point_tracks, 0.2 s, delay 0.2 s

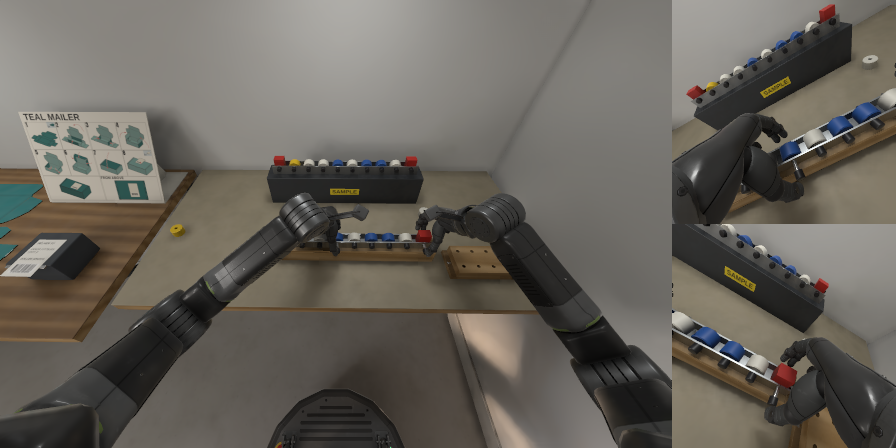R 240 40 642, -17 67 73, 2 -74 68, 71, tips 15 4 125, 24 90 125, 7 90 125, -10 41 66, -21 39 59. L -3 39 645, 21 66 72, 0 74 -68, 72, tips 15 -3 124, 24 -90 125, 6 -90 125, -10 -40 66, -22 -39 60. Base. Head 0 45. Camera 585, 0 -68 -73
0: (446.8, 205.8, 0.555)
1: (428.3, 251.7, 0.611)
2: (420.3, 225.2, 0.673)
3: (0.015, 0.004, 0.125)
4: (0.024, 0.090, 0.125)
5: (0.007, 0.090, 0.125)
6: (-0.010, 0.041, 0.066)
7: (-0.021, 0.039, 0.059)
10: (323.4, 205.7, 0.559)
11: (334.0, 251.2, 0.614)
12: (334.1, 224.7, 0.676)
13: (0.015, -0.003, 0.124)
14: (0.024, -0.090, 0.125)
15: (0.006, -0.090, 0.125)
16: (-0.010, -0.040, 0.066)
17: (-0.022, -0.039, 0.060)
base: (0.000, 0.000, 0.000)
head: (-0.001, 0.783)

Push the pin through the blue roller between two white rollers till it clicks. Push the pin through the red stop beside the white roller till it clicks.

0: (448.0, 211.3, 0.569)
1: (428.2, 255.5, 0.624)
2: (420.3, 229.4, 0.686)
7: (-0.022, 0.040, 0.059)
10: (325.7, 210.9, 0.571)
11: (336.1, 255.1, 0.627)
12: (336.0, 228.7, 0.689)
14: (0.024, -0.091, 0.125)
16: (-0.010, -0.041, 0.066)
17: (-0.021, -0.039, 0.059)
